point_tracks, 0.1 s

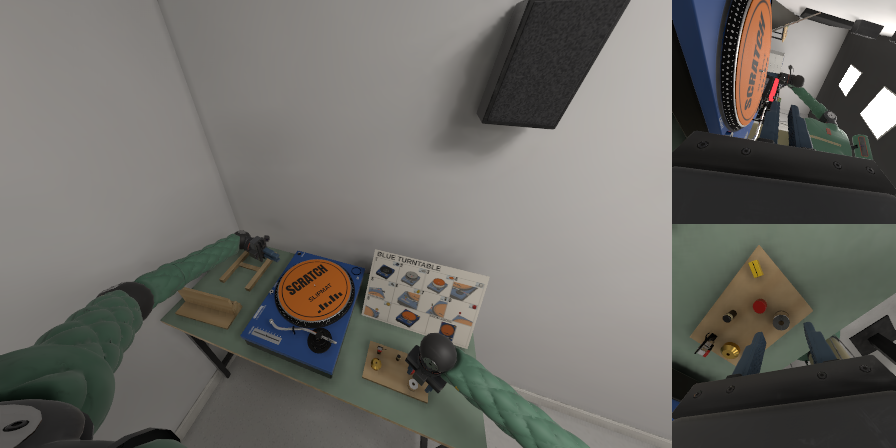R 265 493 712, 0 78 63, 65 47 -59, 54. L -258 145 968, 87 34 -35, 4 -76 -65, 13. Base. Head 9 39. Camera 924, 0 -78 -63
0: (428.0, 363.5, 0.637)
1: (408.4, 368.2, 0.734)
2: (428.7, 388.8, 0.690)
10: (254.6, 246.0, 1.010)
11: (274.8, 254.0, 0.957)
12: (275.8, 259.1, 0.979)
base: (0.000, 0.000, 0.000)
head: (0.160, 0.674)

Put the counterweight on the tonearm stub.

0: (427.3, 363.6, 0.641)
1: (407.9, 368.2, 0.738)
2: (428.0, 388.7, 0.694)
10: (254.5, 246.1, 1.010)
11: (274.8, 254.0, 0.957)
12: (275.8, 259.1, 0.978)
head: (0.158, 0.674)
